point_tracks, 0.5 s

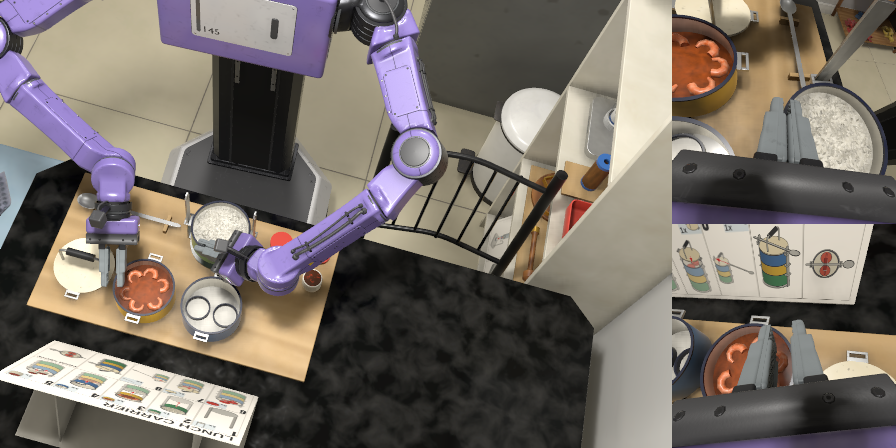R -432 107 1642, -5 99 16, -99 -3 -12, 19. L -266 49 1712, -76 -19 62, 47 -82 33, 5. Base. Camera 2426, 12 -43 -89
0: (112.4, 217.2, 1.623)
1: (122.0, 278.6, 1.645)
2: (101.5, 278.1, 1.640)
10: (244.7, 259.8, 1.638)
11: (206.4, 242.0, 1.716)
12: (200.0, 252.3, 1.708)
base: (0.000, 0.000, 0.000)

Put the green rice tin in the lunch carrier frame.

0: (112.5, 217.0, 1.623)
1: (122.1, 278.4, 1.644)
2: (101.6, 278.0, 1.640)
10: (244.5, 262.5, 1.651)
11: (206.0, 245.4, 1.728)
12: (200.9, 253.7, 1.722)
